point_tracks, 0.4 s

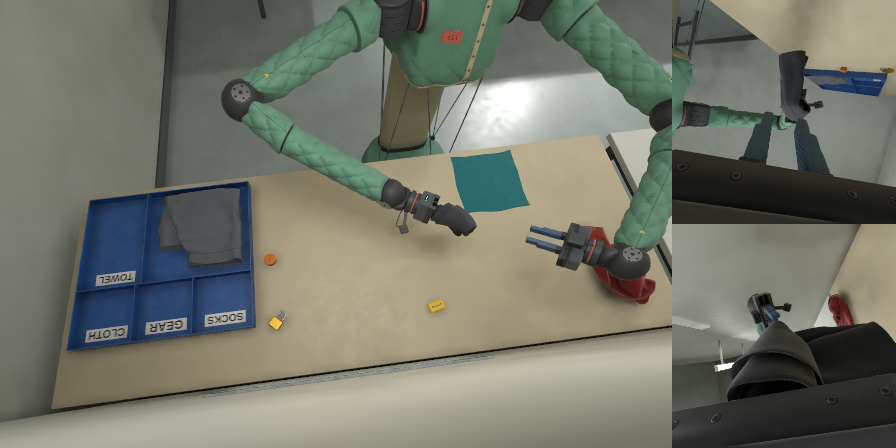R 350 -11 1010, 91 38 -17, 3 36 93, 4. L 537 30 962, -80 -30 51, -50 81 -31, 26. Base. Camera 1237, -2 -37 -93
0: (417.2, 203.8, 1.031)
1: (458.3, 217.7, 0.999)
2: (455.8, 220.8, 1.022)
10: (583.2, 248.8, 0.900)
11: (529.1, 241.0, 0.955)
12: (534.6, 227.2, 0.969)
base: (0.000, 0.000, 0.000)

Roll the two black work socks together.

0: (417.4, 204.0, 1.033)
1: (458.4, 217.6, 0.999)
2: (456.5, 220.2, 1.018)
10: (583.2, 248.8, 0.900)
11: (529.1, 241.0, 0.955)
12: (534.6, 227.1, 0.969)
